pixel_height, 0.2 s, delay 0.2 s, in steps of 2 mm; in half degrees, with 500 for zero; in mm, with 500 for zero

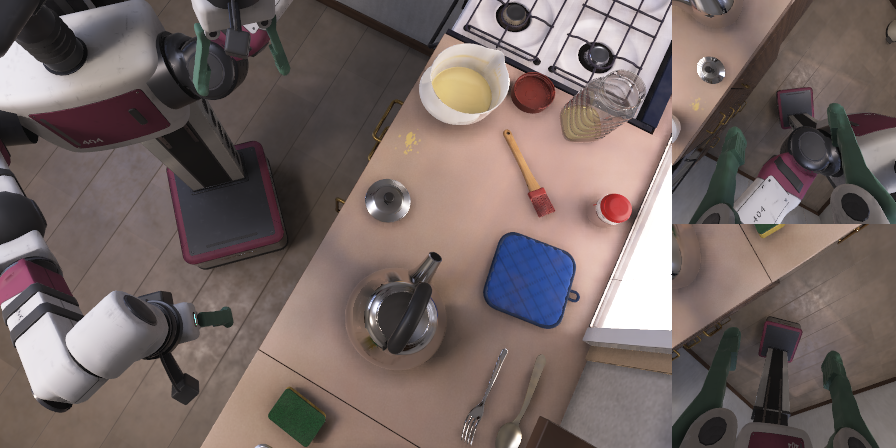R -220 653 -13, 0 100 0, -97 0 -26, 100. L -127 519 328, -9 96 -26, -90 -19 -39, 100. Camera 1796, 0 98 22, 100 0 0

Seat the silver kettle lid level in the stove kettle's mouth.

R178327593500500500500 L235053659500500500500
